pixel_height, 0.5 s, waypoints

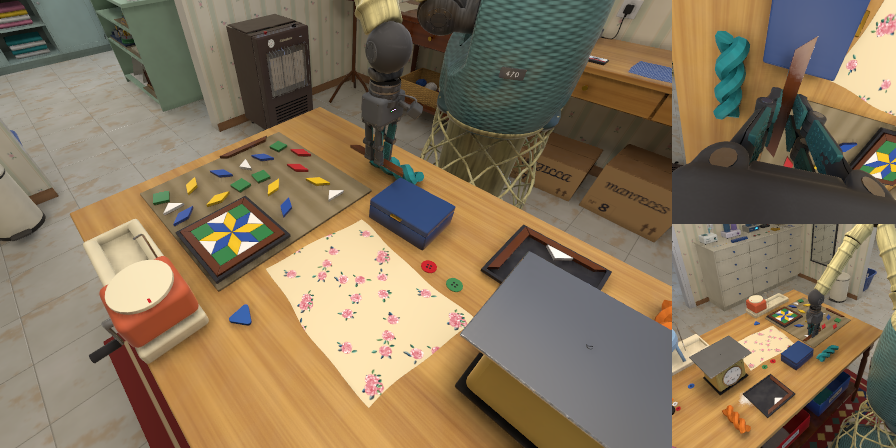R 96 443 674, 0 100 1, -73 0 -68, 17. Base. Camera 577, -1 71 70, 100 1 0

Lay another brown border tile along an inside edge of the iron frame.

R448188136499500499494 B500500500
